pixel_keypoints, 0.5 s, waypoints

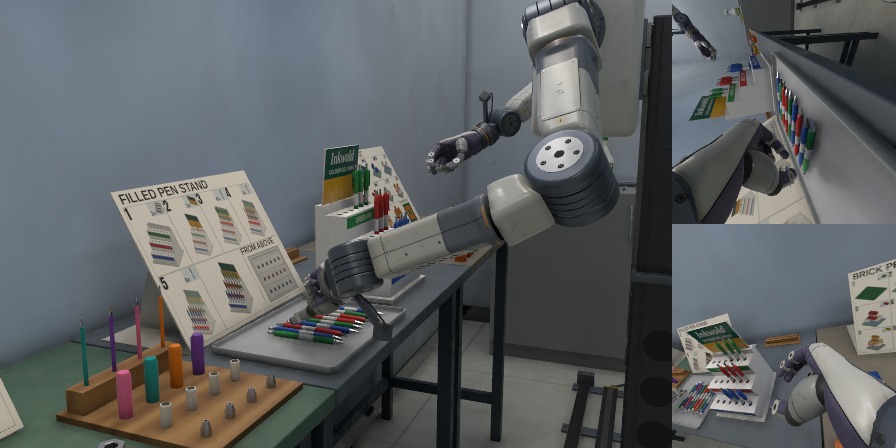R 267 -142 1665, -38 69 -62, -85 0 52, 30, tips 15 24 124, 24 69 126, 7 69 125, -10 40 66, -22 39 60. L -59 158 1147, -73 50 47, -45 16 -88, 7, tips 15 -31 125, 15 -63 125, 6 -44 74, -10 -41 66, -21 -40 59. Base. Camera 1221, -1 -99 -17

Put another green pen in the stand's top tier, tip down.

R618371500616413499595415501t500499501m500500500r500500500l500500500 L517601503461654499470645503t500500500i500500500m500500500r500500500l499500499 B500500500
